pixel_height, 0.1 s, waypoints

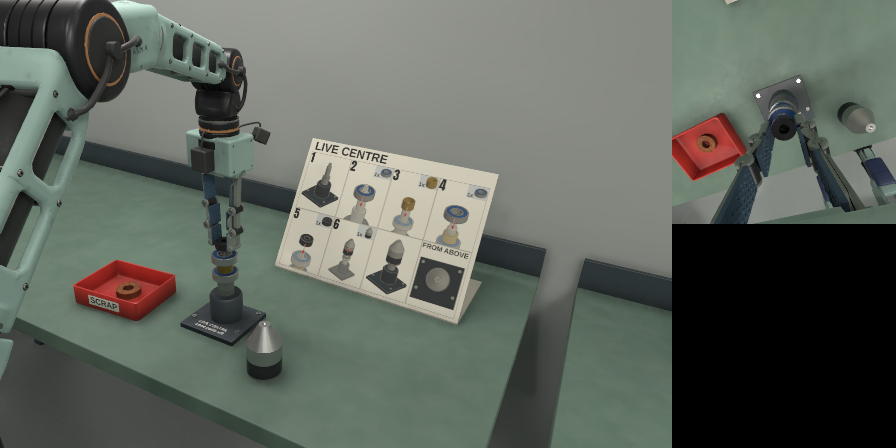R -174 405 839, 1 100 0, 85 -1 -53, 30. Base. Camera 582, 2 41 91, 100 -5 0

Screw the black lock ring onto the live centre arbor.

R223238168500500500489 B500501501
